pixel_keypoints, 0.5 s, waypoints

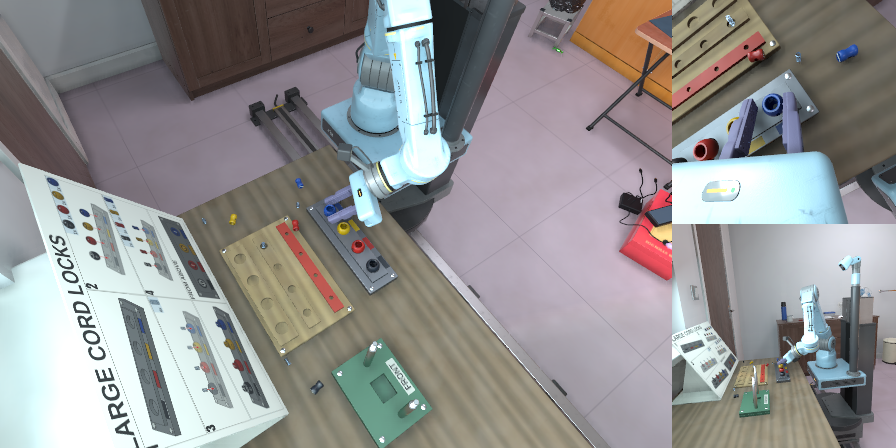R -8 -42 809, -85 39 36, -16 -83 53, 31. Base. Camera 695, 4 -53 -85

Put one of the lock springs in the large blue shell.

R530409460476464467473442456 B500500500
